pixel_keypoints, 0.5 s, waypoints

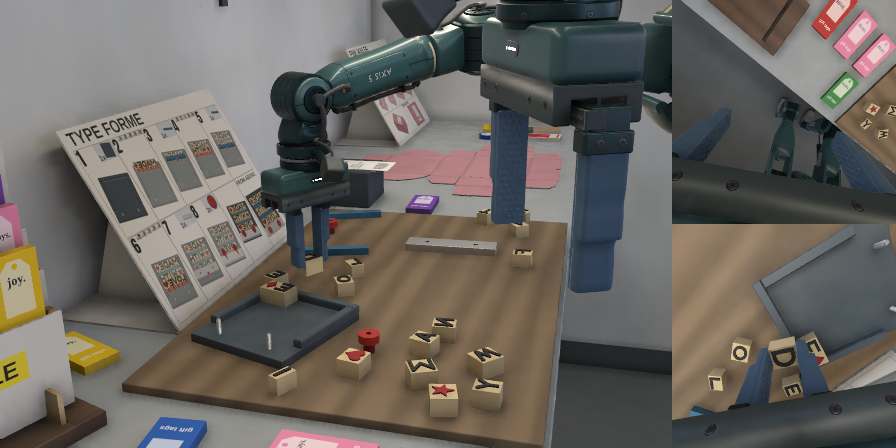R -35 41 1014, 4 95 29, -77 22 -60, 27. L 122 5 447, 3 95 30, -14 -29 95, 110. Base. Camera 430, -3 -95 -30

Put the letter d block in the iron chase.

R457432484469558485452571484 L717197499 B500500500
